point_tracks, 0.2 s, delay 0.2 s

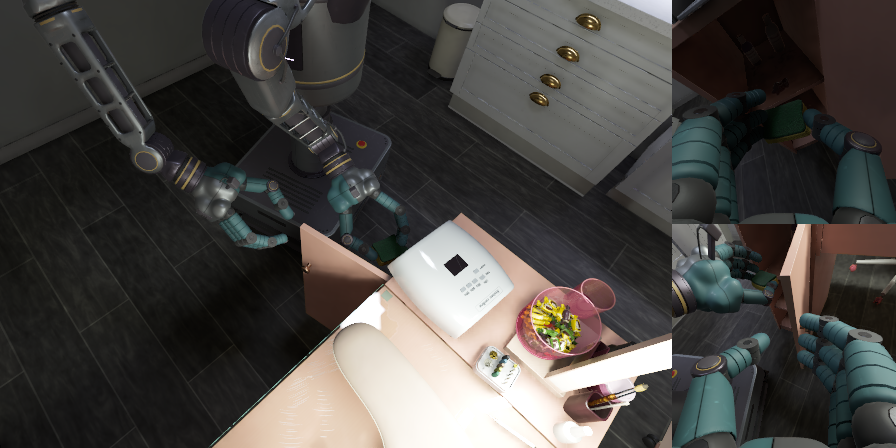R -154 3 998, 77 48 41, -36 87 -34, 49, tips 0 -40 232, 37 38 234, 0 38 234, -37 38 234. L 140 55 1053, 52 85 7, -85 52 8, 62, tips 0 49 233, 37 -42 235, 0 -42 235, -37 -47 235. Camera 1534, 5 -52 -85
0: (238.4, 201.6, 0.949)
1: (282.9, 213.0, 1.010)
2: (272.3, 235.4, 0.986)
3: (0.000, -0.040, 0.232)
4: (0.037, 0.038, 0.234)
5: (0.000, 0.038, 0.234)
6: (-0.037, 0.038, 0.234)
10: (362.3, 206.5, 1.044)
11: (371.7, 249.9, 1.056)
12: (396.6, 235.0, 1.049)
13: (0.000, 0.049, 0.233)
14: (0.037, -0.042, 0.235)
15: (0.000, -0.042, 0.235)
16: (-0.037, -0.047, 0.235)

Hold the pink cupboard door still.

0: (240.0, 202.9, 0.949)
1: (284.2, 214.8, 1.009)
2: (274.1, 236.1, 0.986)
3: (0.000, -0.038, 0.232)
4: (0.037, 0.037, 0.234)
5: (0.000, 0.037, 0.234)
6: (-0.037, 0.037, 0.234)
10: (362.7, 207.4, 1.045)
11: (372.4, 250.6, 1.057)
12: (396.7, 236.2, 1.051)
13: (0.000, 0.047, 0.232)
16: (-0.037, -0.043, 0.234)
